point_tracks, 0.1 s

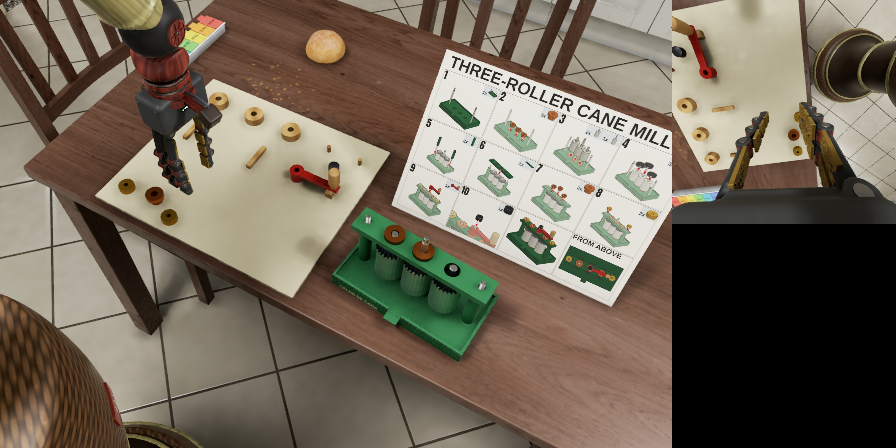R -237 -92 973, -1 58 81, -58 66 -48, 50. Camera 898, 1 -57 -82
0: (176.3, 114.1, 0.876)
1: (206.1, 154.5, 0.990)
2: (176.4, 180.5, 0.956)

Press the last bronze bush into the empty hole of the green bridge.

0: (151.7, 118.6, 0.909)
1: (182.9, 156.7, 1.024)
2: (153.5, 182.0, 0.991)
